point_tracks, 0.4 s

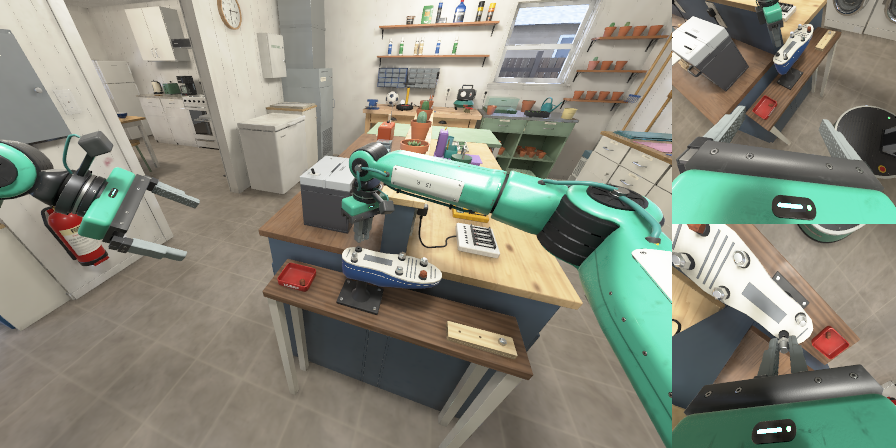R 70 32 647, -2 81 59, -85 30 -44, 15. L -275 4 434, 68 35 64, 16 78 -60, 110. Base. Camera 617, 0 -83 -56
0: (364.8, 196.0, 0.576)
1: (366.0, 232.7, 0.654)
2: (355.5, 236.9, 0.639)
10: (96.5, 197.3, 0.357)
11: (175.2, 256.2, 0.395)
12: (190.9, 199.4, 0.473)
base: (0.000, 0.000, 0.000)

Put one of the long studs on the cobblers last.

0: (361.1, 200.0, 0.603)
1: (361.3, 236.7, 0.674)
2: (355.6, 239.1, 0.665)
10: (96.4, 197.2, 0.356)
11: (175.3, 256.2, 0.394)
12: (191.1, 199.3, 0.472)
